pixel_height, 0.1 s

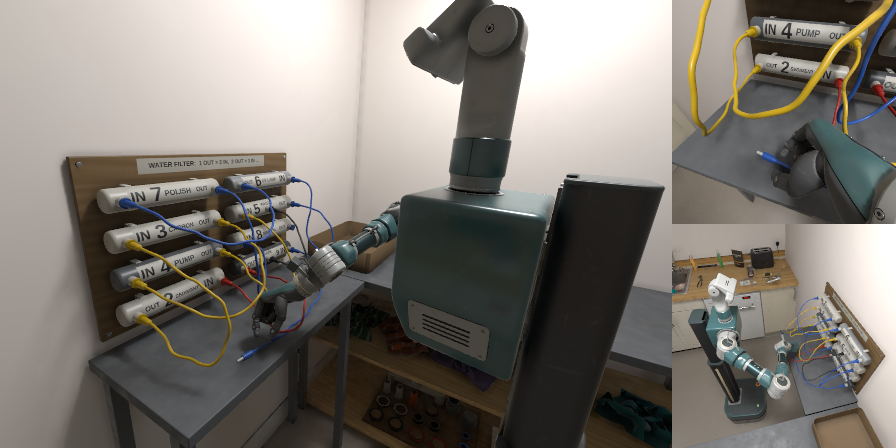R -152 451 626, -24 85 -48, -86 4 51, 12, tips 15 28 124, 15 65 126, 6 44 75, -10 40 66, -21 39 60. Base. Camera 505, 1 27 96, 100 -5 0

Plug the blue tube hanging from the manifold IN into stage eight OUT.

R260334050500501501501t500499500i500501500m500500500r500500500l500500500 B500500500
